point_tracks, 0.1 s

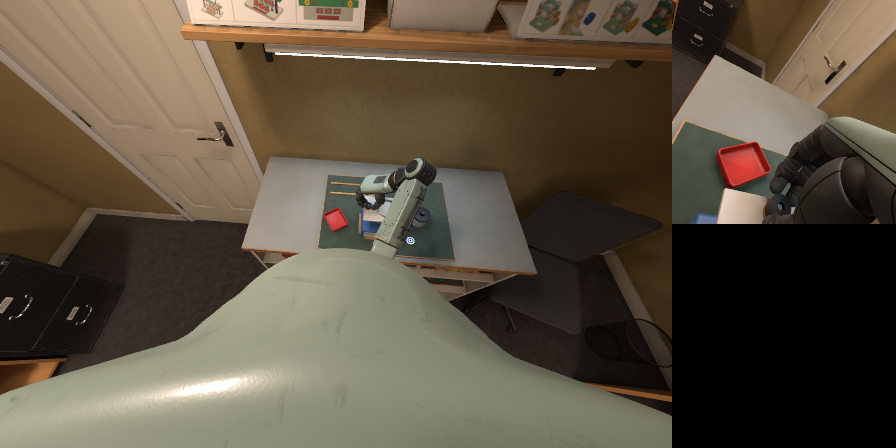R 129 -77 878, 0 47 88, -89 -41 22, 21, tips 21 36 149, 31 77 150, 7 75 149, -13 51 68. Camera 915, 0 -48 -88
0: (372.4, 184.4, 0.772)
1: (372.8, 205.4, 0.873)
2: (363.2, 201.4, 0.882)
3: (0.021, 0.036, 0.149)
4: (0.031, 0.077, 0.150)
5: (0.007, 0.075, 0.149)
6: (-0.013, 0.051, 0.068)

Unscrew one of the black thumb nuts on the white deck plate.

0: (372.2, 184.3, 0.772)
1: (372.9, 205.6, 0.873)
2: (362.8, 201.3, 0.883)
3: (0.021, 0.035, 0.148)
4: (0.031, 0.078, 0.150)
5: (0.007, 0.078, 0.149)
6: (-0.013, 0.050, 0.068)
